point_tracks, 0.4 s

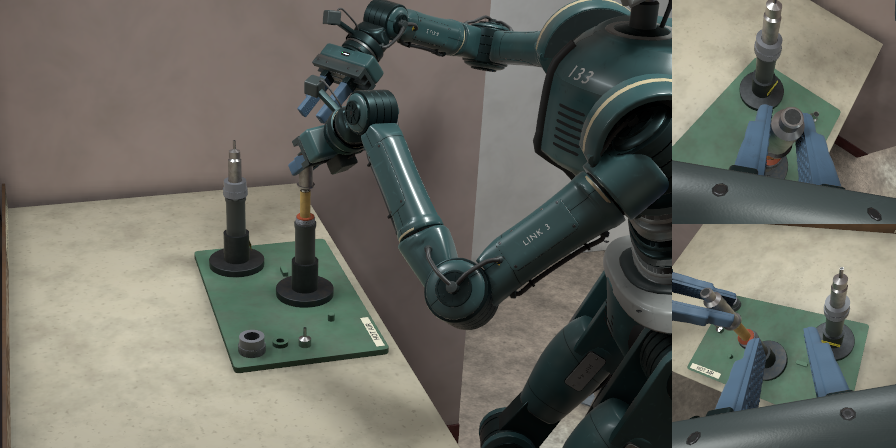R -35 -187 1853, -58 78 -25, -70 -31 65, 34. L -50 -93 1767, -49 32 81, 78 -25 57, 21. Base. Camera 895, 2 -91 -42
0: (355.2, 56.5, 1.883)
1: (325.1, 114.2, 1.835)
2: (302.6, 106.3, 1.871)
10: (340.6, 134.6, 1.669)
11: (313.5, 161.1, 1.778)
12: (292.6, 166.9, 1.755)
base: (0.000, 0.000, 0.000)

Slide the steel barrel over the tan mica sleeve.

0: (355.1, 56.7, 1.883)
1: (324.9, 114.4, 1.836)
2: (302.5, 106.4, 1.871)
10: (340.5, 136.5, 1.671)
11: (312.2, 163.1, 1.778)
12: (293.8, 168.2, 1.758)
